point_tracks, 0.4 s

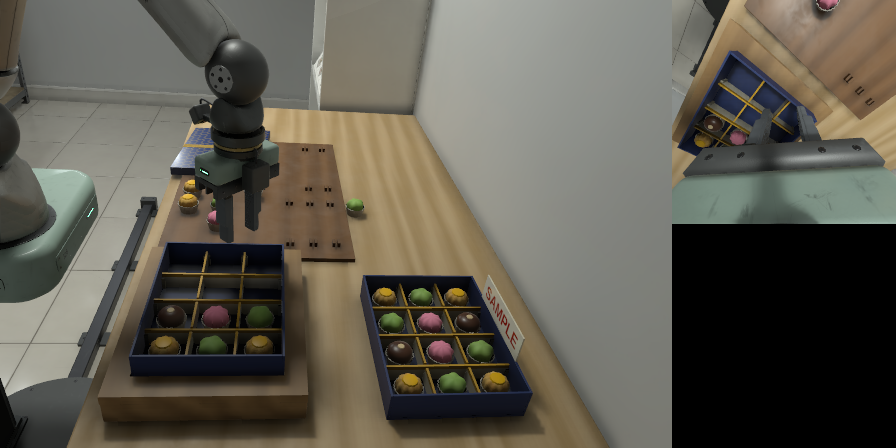R -139 4 767, -8 85 52, 64 -36 68, 37. Base. Camera 528, 8 -85 -52
0: (237.3, 149.3, 0.704)
1: (223.0, 233.2, 0.747)
2: (253.0, 219.1, 0.786)
base: (0.000, 0.000, 0.000)

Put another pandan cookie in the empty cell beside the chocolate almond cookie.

0: (226.8, 122.0, 0.782)
1: (214.3, 199.3, 0.826)
2: (241.9, 187.9, 0.864)
